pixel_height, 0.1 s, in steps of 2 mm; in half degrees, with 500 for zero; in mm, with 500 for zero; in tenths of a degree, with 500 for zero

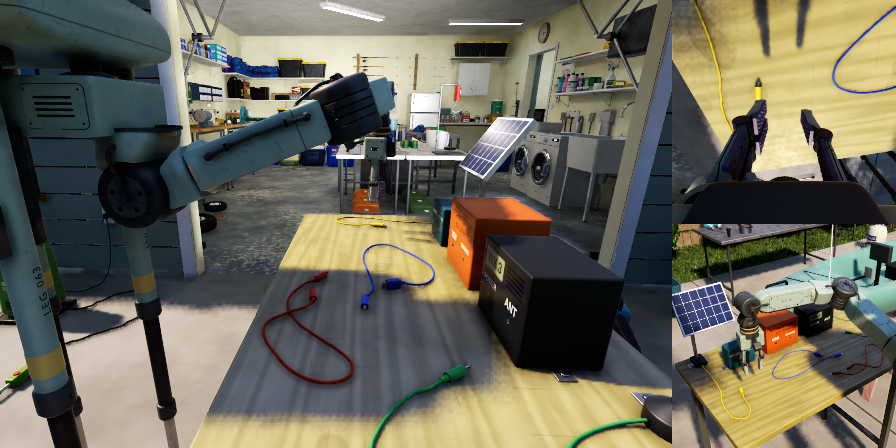R 105 211 957, -1 100 -1, -26 -1 -96, 44. Base. Camera 1118, 0 29 96, 100 -1 0

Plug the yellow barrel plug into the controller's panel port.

R375199441501502499500 B500500500
